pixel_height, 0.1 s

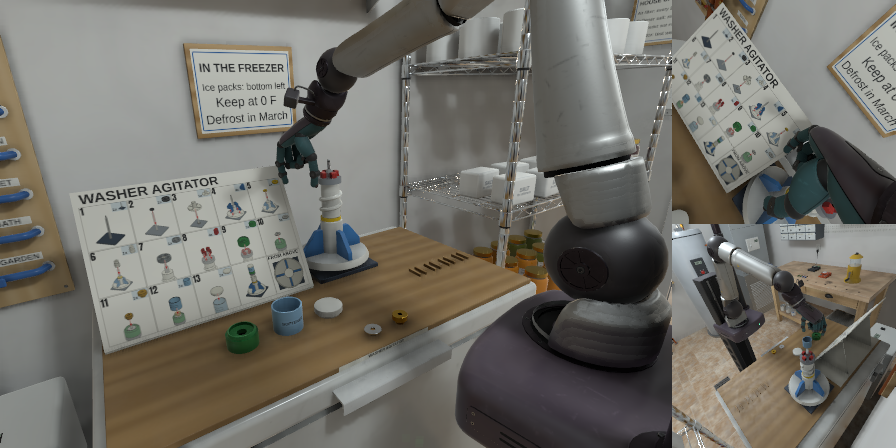R -85 169 790, 5 100 2, -81 3 59, 45, tips 16 5 124, 15 88 125, 6 44 74, -10 40 66, -22 39 60. Base. Camera 432, -1 33 95, 100 4 0

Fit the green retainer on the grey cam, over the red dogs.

R286206218494475504499t500501500i500500500m500500500r500500500l500500500
